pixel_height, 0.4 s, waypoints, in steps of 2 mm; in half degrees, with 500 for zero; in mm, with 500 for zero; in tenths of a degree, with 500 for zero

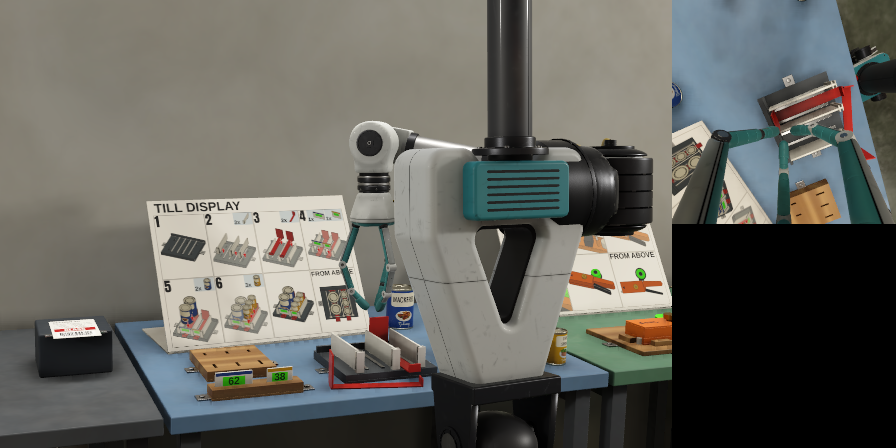R 77 375 1661, 3 100 -5, -52 -3 -86, 18, tips 0 -15 199, 15 9 199, -13 7 199. Base. Camera 1298, 0 14 99, 100 -2 0

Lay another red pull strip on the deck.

R347315462502413505504t500496500i501500500m497502501 B500501500
